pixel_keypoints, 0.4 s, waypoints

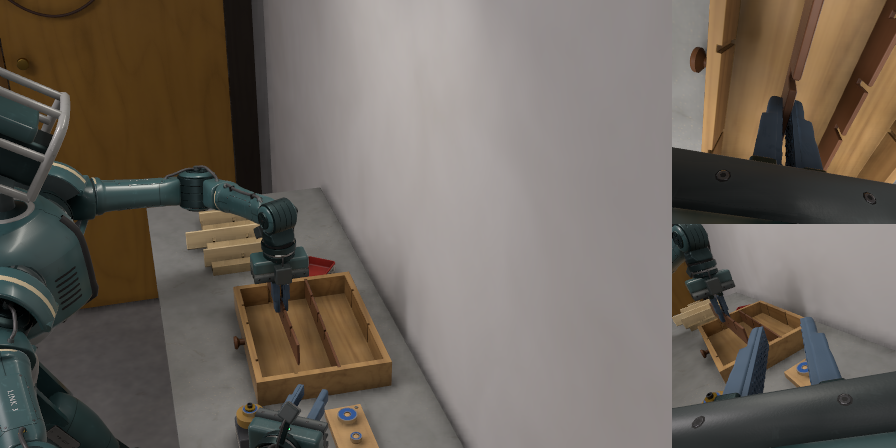R -40 273 1361, 32 -46 83, 95 15 -29, 30. L -113 166 1764, 0 87 49, 96 -13 23, 5. Base. Camera 1096, -1 -88 -48

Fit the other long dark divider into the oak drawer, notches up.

R446830501459750500488760501 L444549498449622498440624499 B500500500
